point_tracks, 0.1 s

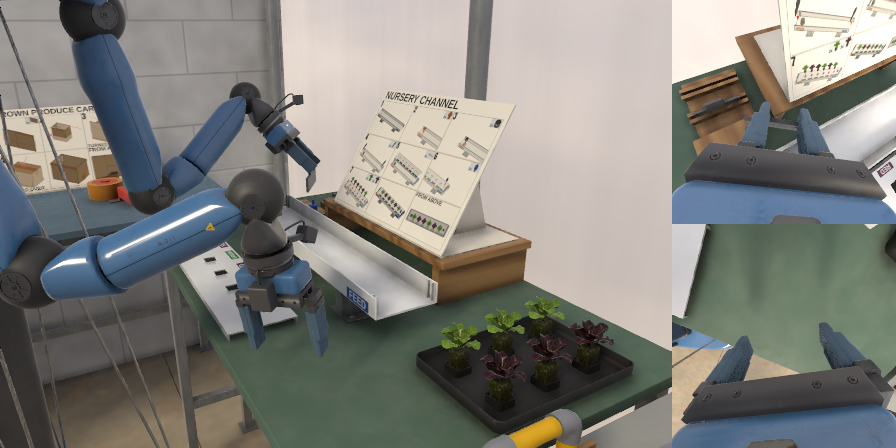R -69 170 777, 16 91 38, 92 1 -40, 94. L -60 -148 1319, 71 69 15, -13 33 -94, 39. Base. Camera 1321, -2 -95 -33
0: (270.7, 266.9, 0.731)
1: (253.6, 336.3, 0.799)
2: (322.9, 343.8, 0.754)
10: (275.4, 128.0, 1.301)
11: (308.6, 165.7, 1.291)
12: (312.6, 160.4, 1.346)
base: (0.000, 0.000, 0.000)

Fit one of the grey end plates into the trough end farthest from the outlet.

0: (270.6, 267.1, 0.731)
1: (253.5, 336.4, 0.799)
2: (322.9, 343.9, 0.754)
10: (273.8, 128.4, 1.257)
11: (305.7, 168.1, 1.240)
12: (312.3, 163.4, 1.287)
